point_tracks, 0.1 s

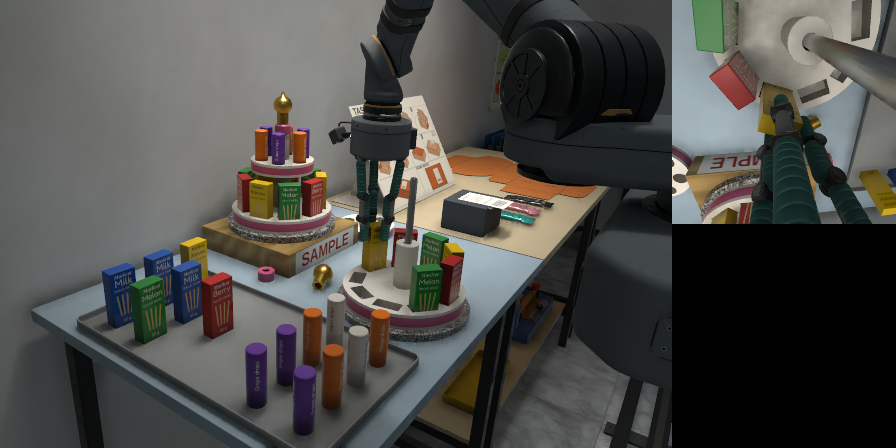R 67 12 940, -5 94 34, 10 34 -93, 26. Base. Camera 447, 4 -94 -34
0: (377.3, 164.0, 0.900)
1: (370.2, 225.3, 0.962)
2: (374.6, 234.5, 0.918)
base: (0.000, 0.000, 0.000)

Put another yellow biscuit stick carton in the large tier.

0: (377.2, 167.5, 0.902)
1: (370.3, 228.9, 0.962)
2: (374.3, 237.4, 0.922)
